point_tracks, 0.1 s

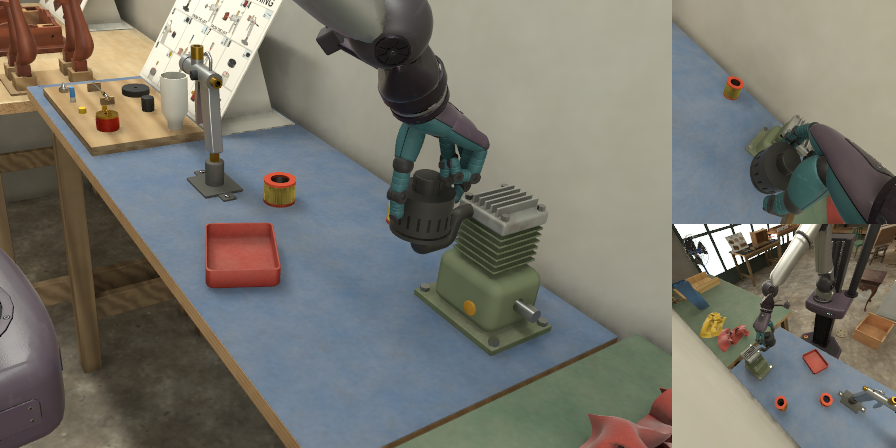R 101 -30 781, -10 88 47, 74 -26 62, 76, tips 14 1 124, 24 92 125, 6 92 125, -10 40 66, -21 39 60. Camera 507, 8 -87 -48
0: (441.5, 95.2, 0.725)
1: (394.8, 207.1, 0.752)
2: (450.4, 187.3, 0.811)
3: (0.014, 0.001, 0.124)
4: (0.024, 0.092, 0.125)
5: (0.006, 0.092, 0.125)
6: (-0.010, 0.040, 0.066)
7: (-0.021, 0.039, 0.060)

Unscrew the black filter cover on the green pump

0: (440.3, 93.1, 0.725)
1: (386.0, 199.1, 0.764)
2: (459.6, 191.0, 0.800)
3: (0.015, 0.001, 0.124)
4: (0.024, 0.093, 0.125)
